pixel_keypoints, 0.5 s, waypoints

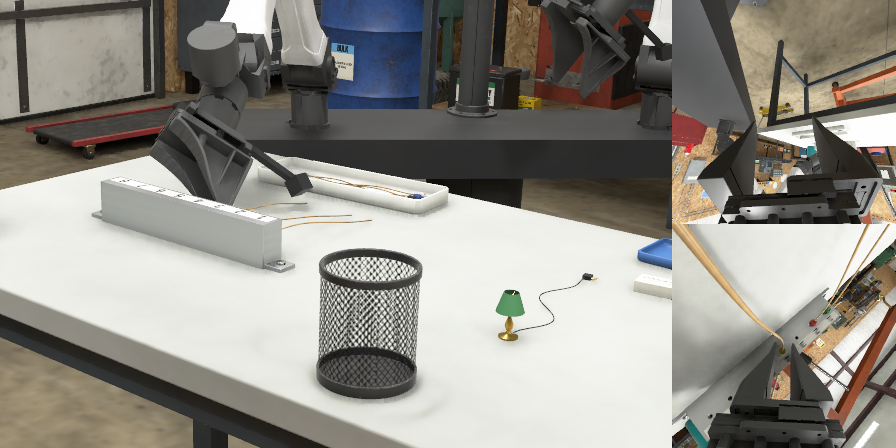R -129 -14 1249, -15 65 -74, 57 -56 -60, 20. L 350 -209 1657, -64 76 12, 33 41 -85, 75. Camera 389, 3 -95 -30

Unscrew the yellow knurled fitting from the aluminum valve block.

R438366473376478496391483504 L788194500
